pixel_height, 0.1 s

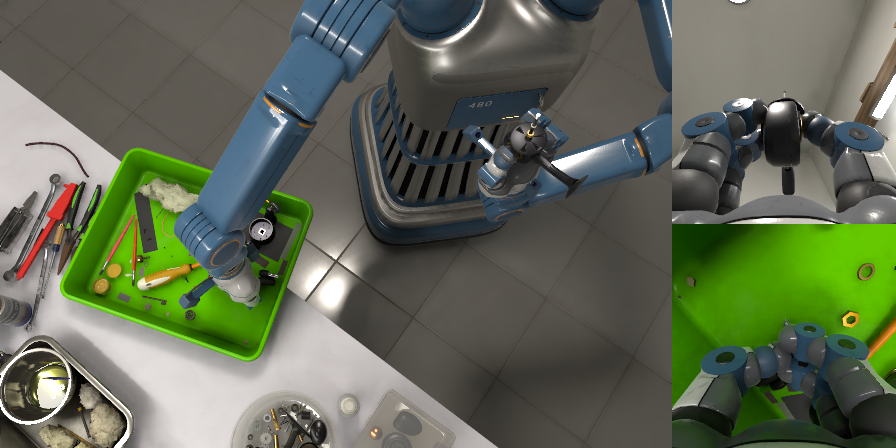R -164 879 176, 2 99 -12, -63 10 77, 0, tips 0 -6 106, 16 5 110, -16 5 110. L 228 589 293, -19 -98 -8, -77 20 -60, 22, tips 0 23 115, 15 -22 117, -15 -22 117. Camera 901, 0 95 31, 100 0 0

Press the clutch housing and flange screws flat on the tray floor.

R239285026500500500512t500487502i499513501m501513501 L521144313500500500485t500485492i493514492m508513493
